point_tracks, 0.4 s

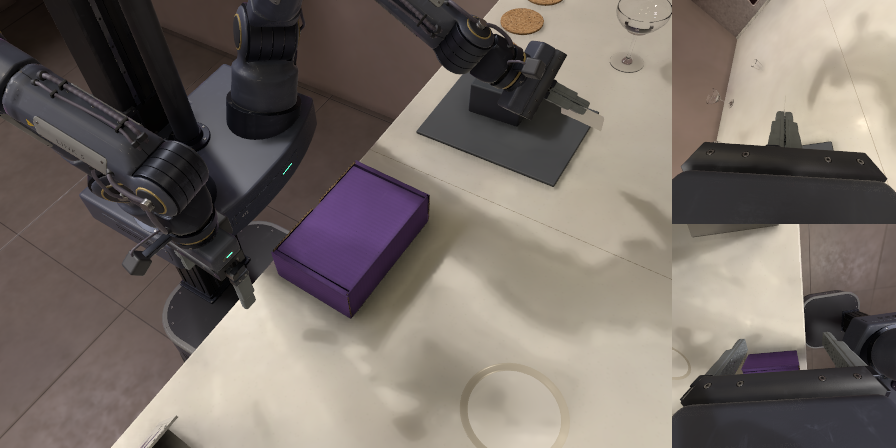R -173 81 917, 10 60 79, -79 -44 43, 110. L 394 -193 1017, 89 36 28, -43 87 24, 0. Base. Camera 940, -10 -60 -79
0: (194.0, 229.5, 0.822)
1: (249.1, 299.9, 0.889)
2: (186.3, 257.8, 0.945)
10: (517.8, 72.6, 0.984)
11: (574.3, 110.0, 1.020)
12: (580.9, 98.5, 1.015)
base: (0.000, 0.000, 0.000)

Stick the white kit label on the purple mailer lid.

0: (194.2, 229.3, 0.822)
1: (249.2, 299.8, 0.889)
2: (186.4, 257.7, 0.945)
10: (494.2, 85.2, 0.975)
11: (547.3, 137.1, 0.995)
12: (556.4, 127.2, 0.988)
